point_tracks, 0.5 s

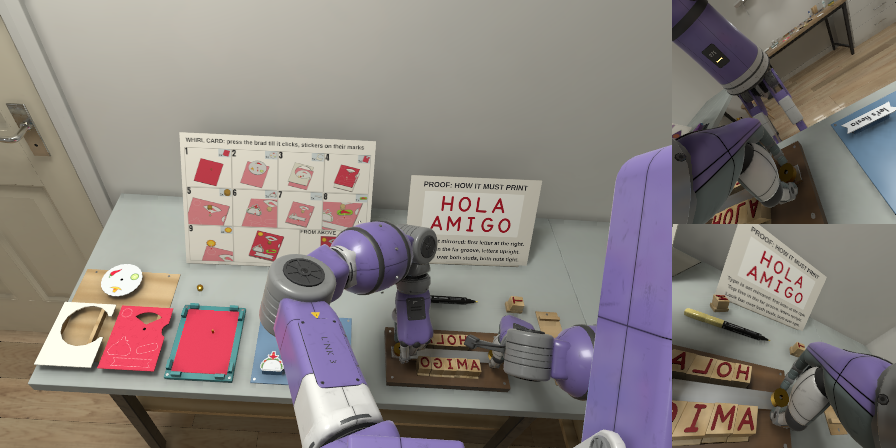R 319 257 935, -5 67 74, 45 -65 62, 16, tips 15 25 124, 15 67 126, 7 45 63, -10 43 56. L 128 244 933, -5 66 75, -12 -75 66, 16, tips 15 -26 124, 15 -68 126, 7 -45 64, -10 -43 57. Base. Camera 894, 5 -67 -74
0: (515.8, 321.2, 0.846)
1: (493.4, 359.9, 0.924)
2: (497.7, 344.9, 0.946)
3: (0.015, 0.025, 0.124)
4: (0.015, 0.067, 0.126)
5: (0.007, 0.045, 0.063)
6: (-0.010, 0.043, 0.056)
10: (409.6, 314.7, 0.844)
11: (397.8, 337.9, 0.945)
12: (401.6, 354.6, 0.921)
13: (0.015, -0.026, 0.124)
14: (0.015, -0.068, 0.126)
15: (0.007, -0.045, 0.064)
16: (-0.010, -0.043, 0.057)
base: (0.000, 0.000, 0.000)

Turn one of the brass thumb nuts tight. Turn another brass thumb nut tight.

0: (516.0, 320.3, 0.843)
1: (503.7, 359.0, 0.922)
2: (488.4, 344.6, 0.942)
3: (0.015, 0.024, 0.124)
4: (0.015, 0.069, 0.126)
5: (0.007, 0.045, 0.071)
6: (-0.010, 0.040, 0.065)
10: (409.5, 314.0, 0.841)
11: (390.5, 342.6, 0.934)
12: (408.7, 348.6, 0.927)
13: (0.015, -0.024, 0.124)
14: (0.015, -0.069, 0.126)
15: (0.007, -0.043, 0.071)
16: (-0.010, -0.040, 0.064)
